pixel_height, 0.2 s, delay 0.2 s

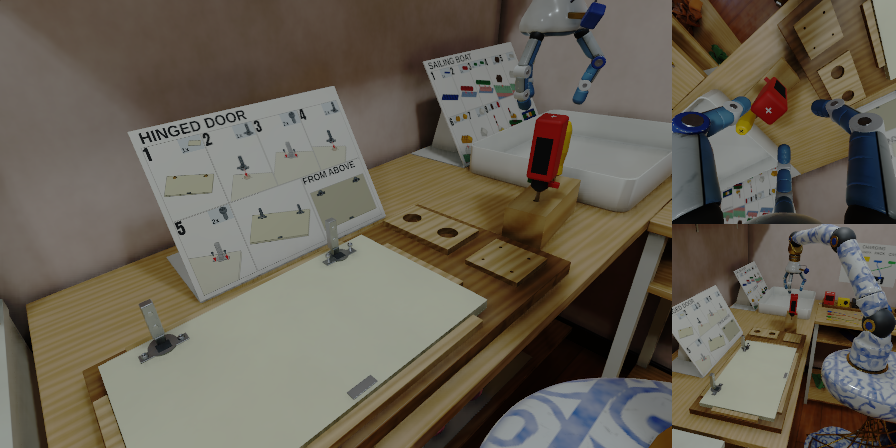R 318 154 661, 1 100 1, -90 0 44, 75, tips 0 -50 146, 37 22 146, -37 22 146. Base. Camera 416, -4 48 88, 100 9 0

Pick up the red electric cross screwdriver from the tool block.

R550101248500501500499t500505500i502501500m499500500
